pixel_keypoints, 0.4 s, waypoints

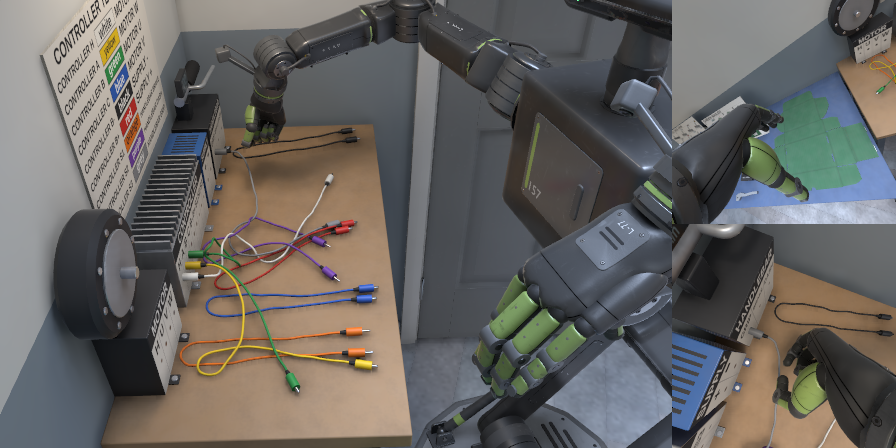R -188 -156 1298, -33 92 19, 6 -17 98, 6, tips 17 32 106, 18 62 108, 7 43 69, -10 42 59, -22 40 54. L 178 99 511, 2 78 63, 96 -18 19, 96, tips 15 12 123, 21 -106 124, 4 -106 125, -13 -107 122, -28 -104 102. Base. Camera 1634, -2 -78 -63

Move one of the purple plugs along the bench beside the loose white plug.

R469369375441449409449442412t500500500i500500500m500500505r500499505l501499506 L744513499t500500500 B500500500
